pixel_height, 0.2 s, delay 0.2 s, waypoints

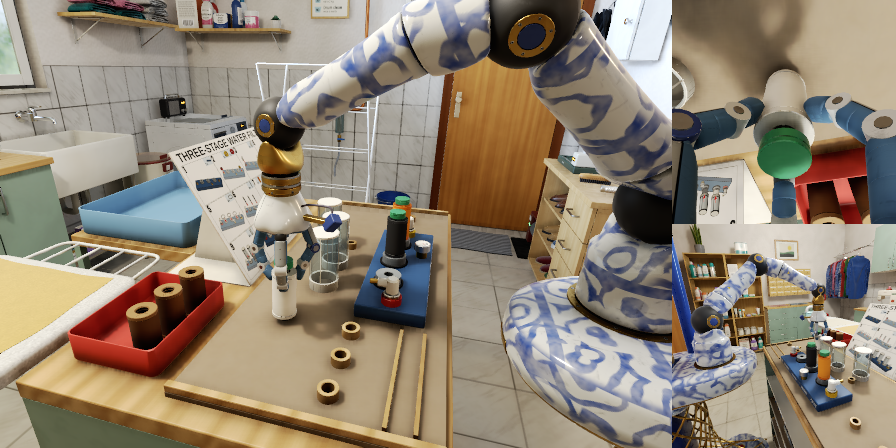R -79 328 576, 0 100 0, -84 0 -54, 33, tips 0 -25 145, 22 12 145, -21 13 145. Base. Camera 422, 1 37 93, 100 -2 0

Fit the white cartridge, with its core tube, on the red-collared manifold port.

R283254133499501499486t500518492i476487486m524487487 B500500500
